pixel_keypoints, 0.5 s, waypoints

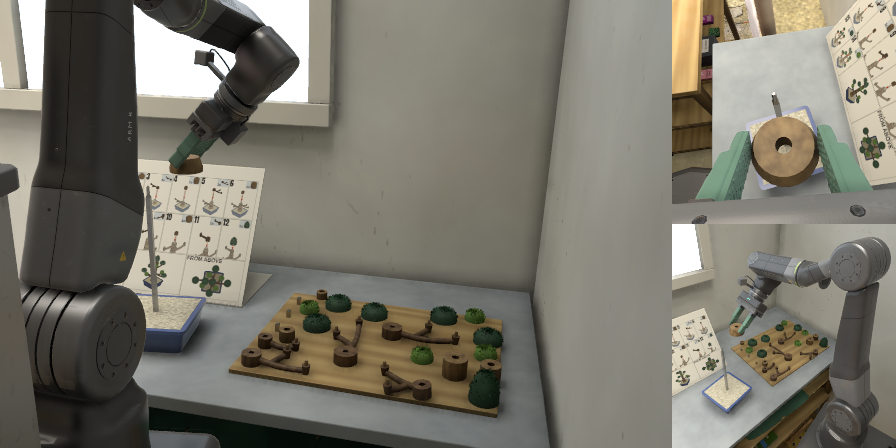R -254 -115 1076, -67 62 40, 30 -27 92, 50. Base. Camera 555, 2 -96 -29

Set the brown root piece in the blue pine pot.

R354347517303422519324412513 B500500500
